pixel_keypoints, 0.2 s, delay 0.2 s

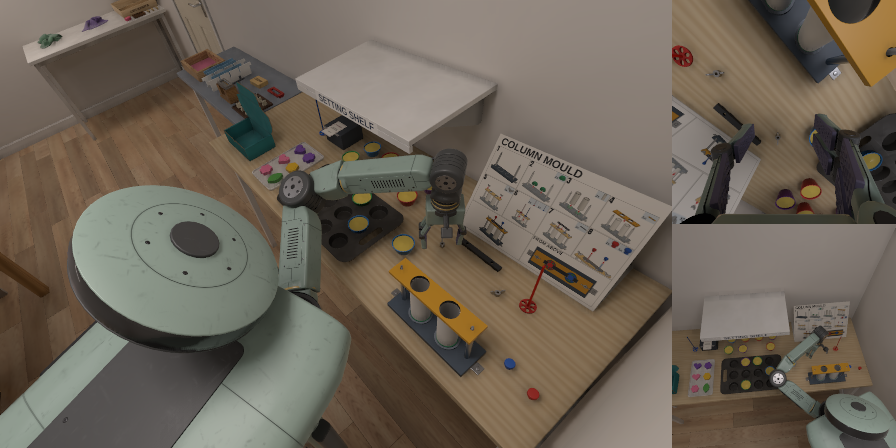R 271 39 959, 16 60 78, -98 1 20, 74. Base. Camera 1764, -18 -66 -73

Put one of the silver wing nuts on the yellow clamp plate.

R605471603622516584589502605
